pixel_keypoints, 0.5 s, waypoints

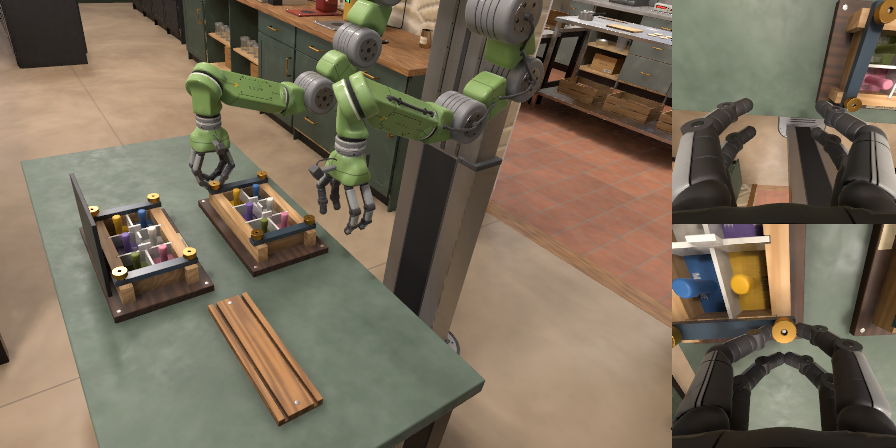R -322 -115 1231, -9 83 55, -84 23 -49, 20, tips 17 -17 147, 18 19 147, -18 6 143, -18 -6 143. L 14 -17 990, -9 83 55, -59 -49 64, 69, tips 18 43 147, 18 -43 146, -18 -42 146, -18 42 147. Base. Camera 697, 9 -83 -55

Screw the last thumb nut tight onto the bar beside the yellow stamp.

R375369501381432497372433505t501507498i500490497m500497499r500504499 L511411500492472502520504498t500500500i500500500m500500500r500500500 B499500500
